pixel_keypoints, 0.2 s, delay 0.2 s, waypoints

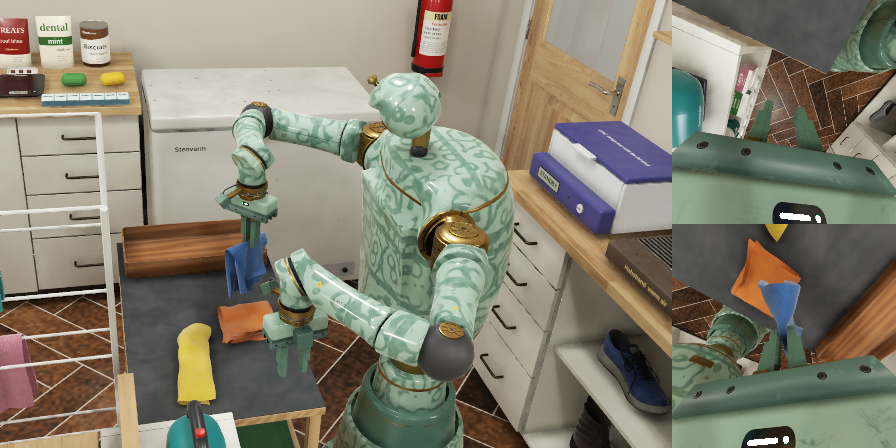R -197 38 1779, -8 87 49, -87 -30 39, 10. L -82 268 1450, -8 86 50, 90 -16 42, 31. Base. Camera 1132, 8 -86 -50

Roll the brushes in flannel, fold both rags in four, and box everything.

R413433534417501535408498531 L459635501 B500500500
